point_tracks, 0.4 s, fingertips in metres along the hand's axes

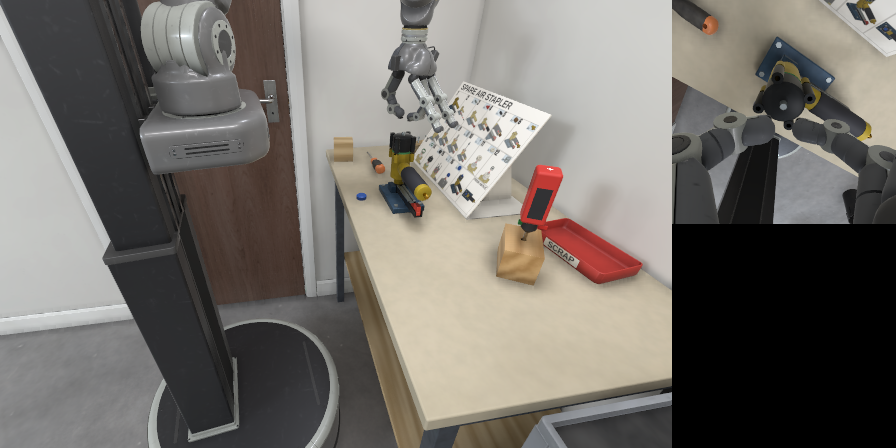R 181 -277 872, 1 83 56, 63 43 -64, 15, tips 0 -20 158, 30 122 159, 0 18 160, -30 124 157. Base. Camera 1295, -1 -84 -54
0: (409.8, 66.9, 0.804)
1: (399.3, 115.5, 0.883)
2: (409.5, 118.5, 0.860)
3 thumb: (0.000, -0.020, 0.158)
4 index: (0.030, 0.122, 0.159)
5 middle: (0.000, 0.018, 0.160)
6 ring: (-0.030, 0.124, 0.157)
base: (0.000, 0.000, 0.000)

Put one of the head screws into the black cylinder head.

0: (410.9, 50.1, 0.792)
1: (399.2, 101.2, 0.868)
2: (411.0, 103.4, 0.849)
4 index: (0.030, 0.125, 0.156)
base: (0.000, 0.000, -0.001)
